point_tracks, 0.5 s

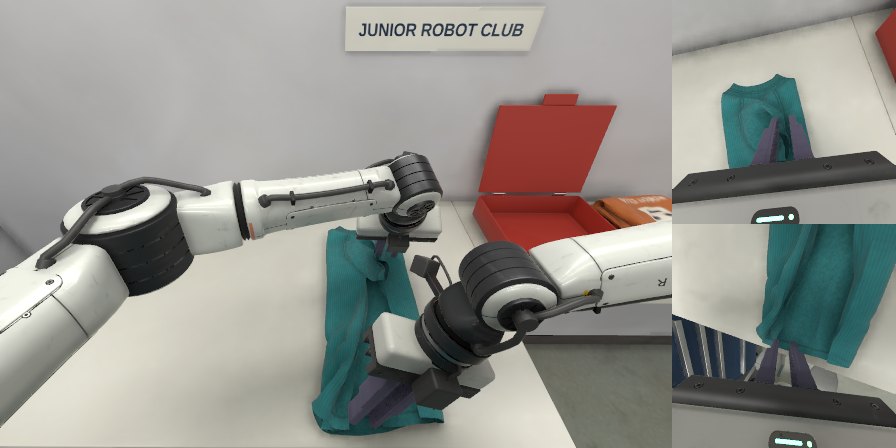R 40 249 385, -41 76 50, 91 33 25, 20. L 104 54 600, 4 39 92, 100 4 -6, 20. Base. Head 0 40. Camera 1249, 0 -76 -64
0: (415.2, 365.0, 0.325)
1: (351.6, 408.8, 0.380)
2: (378.2, 414.0, 0.390)
10: (394.0, 227.0, 0.490)
11: (395.3, 249.4, 0.599)
12: (375.9, 248.6, 0.601)
base: (0.000, 0.000, 0.000)
head: (-0.001, 0.701)

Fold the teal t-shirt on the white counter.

0: (430.1, 356.3, 0.319)
1: (377.0, 405.6, 0.381)
2: (405.3, 408.7, 0.387)
10: (403.7, 228.5, 0.485)
11: (407.8, 249.6, 0.593)
12: (388.0, 249.6, 0.598)
head: (-0.002, 0.701)
